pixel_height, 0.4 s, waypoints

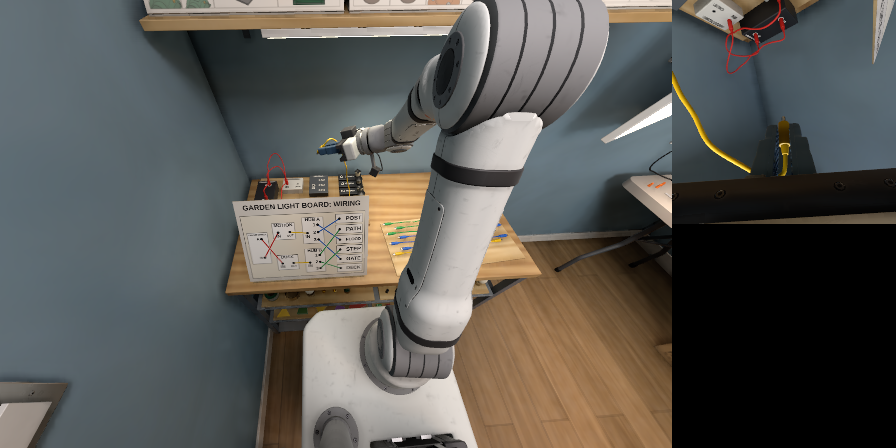R -35 409 580, -86 41 32, -41 -14 -90, 11. Base. Camera 772, 0 80 59, 100 0 0

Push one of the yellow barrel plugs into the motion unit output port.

R299160253507505468489
